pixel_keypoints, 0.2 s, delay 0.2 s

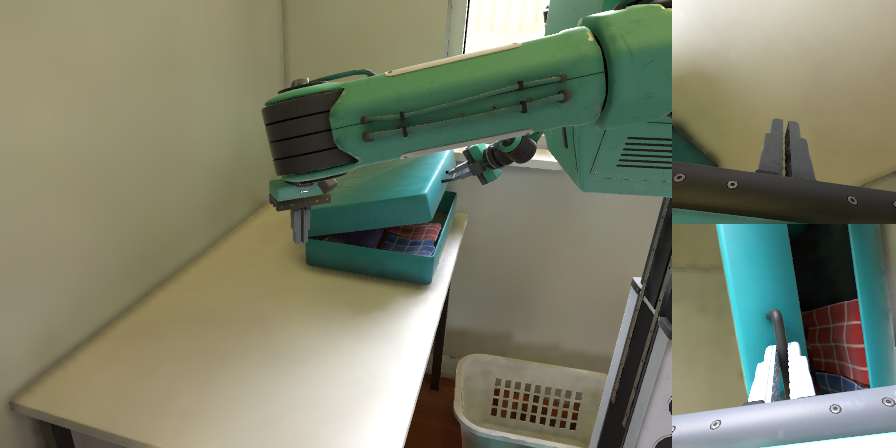R 343 -143 1479, -61 28 74, 55 82 15, 10. L -71 25 1027, -3 90 43, -90 17 -41, 4. Base. Camera 1443, 1 -92 -40

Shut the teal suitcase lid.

R654424510618440509622448508 L463434501457520499470515502 B500500500
